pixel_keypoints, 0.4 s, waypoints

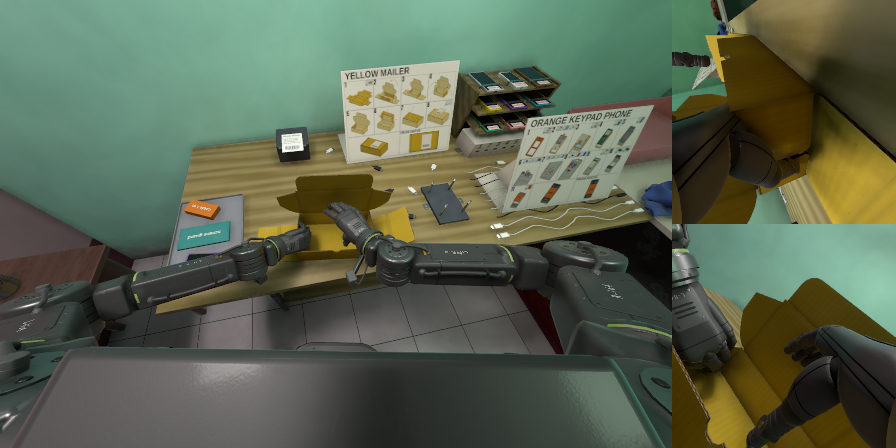R 3 9 582, -29 8 95, -48 -87 -8, 81, tips 13 -10 103, 18 89 104, 3 90 105, -10 90 103, -23 87 86. L -108 32 670, -8 -34 94, -100 2 -8, 0, tips 13 -32 104, 18 -42 105, 4 -43 104, -10 -43 102, -24 -40 92. Base. Head 1 57. Camera 608, 0 -54 -84

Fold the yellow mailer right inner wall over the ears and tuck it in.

R515469557505498550490449538t499500500i500500500l500501499 L460542506460514505466514505t504470485i497518491m501507497r501503498l502501499 B500500500 E499500
